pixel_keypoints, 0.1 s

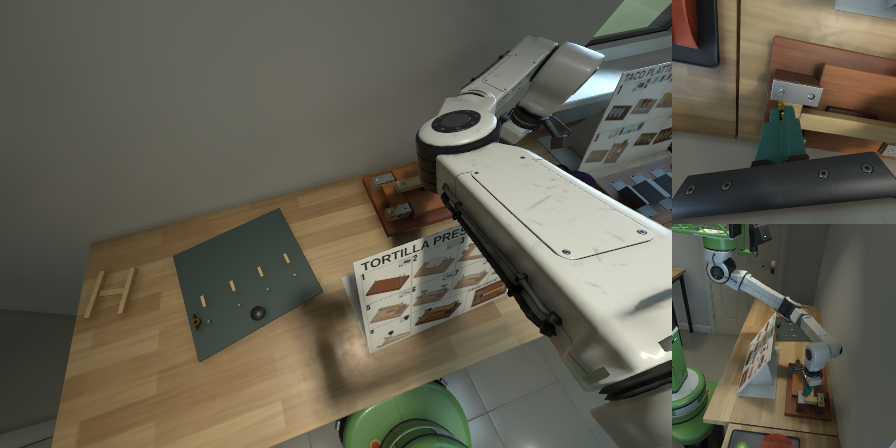R 424 -178 614, 0 45 89, -79 55 -28, 3. Base. Head -17 63. Camera 620, 0 -45 -89

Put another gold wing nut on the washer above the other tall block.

R683349510652402506649406510 B500500500 E501500
